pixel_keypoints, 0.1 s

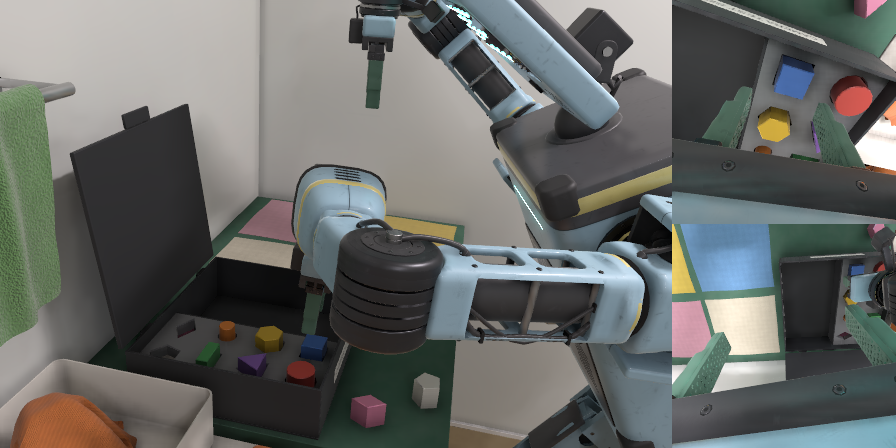R 60 -214 964, -6 92 40, -6 40 -92, 110. L -36 141 921, -16 90 39, -13 38 -92, 60. Base. Camera 629, 6 -91 -40

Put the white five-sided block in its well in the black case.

R542188500 L513536496497659495501619496 B500500500
